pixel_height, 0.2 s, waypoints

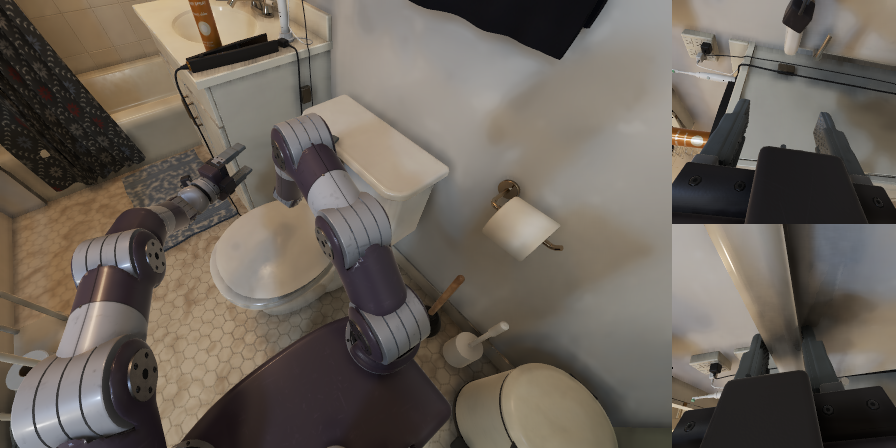R -8 525 675, 51 0 86, 0 100 0, 36. L -261 508 593, 49 2 87, -2 100 -1, 69. Camera 804, 0 81 59, 100 0 0

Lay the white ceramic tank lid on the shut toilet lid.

R332142288497500505490 L242159295
